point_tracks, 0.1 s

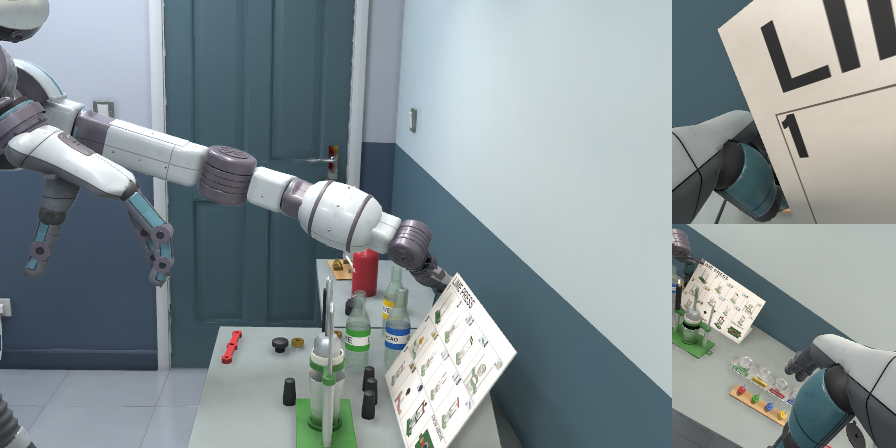R -281 49 798, -4 97 25, 100 3 7, 119, tips 21 -14 152, 30 130 154, 6 130 155. L 262 252 1582, -4 97 25, -83 10 -54, 7, tips 22 -44 153, 30 -70 154, 5 -72 155. Base. Camera 702, 4 -97 -25
0: (92.5, 163.8, 0.768)
1: (36.9, 263.0, 0.794)
2: (157.0, 265.5, 0.803)
3: (0.021, -0.014, 0.152)
4: (0.030, 0.130, 0.154)
5: (0.006, 0.130, 0.155)
10: (451.1, 282.0, 1.552)
11: (442.4, 331.5, 1.574)
12: (451.0, 329.4, 1.589)
13: (0.022, -0.044, 0.153)
14: (0.030, -0.070, 0.154)
15: (0.005, -0.072, 0.155)
base: (0.000, 0.000, 0.000)

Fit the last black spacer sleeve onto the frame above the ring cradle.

10: (451.2, 280.5, 1.551)
11: (443.6, 329.9, 1.575)
12: (450.0, 328.3, 1.586)
13: (0.023, -0.055, 0.149)
14: (0.030, -0.064, 0.151)
15: (0.006, -0.067, 0.153)
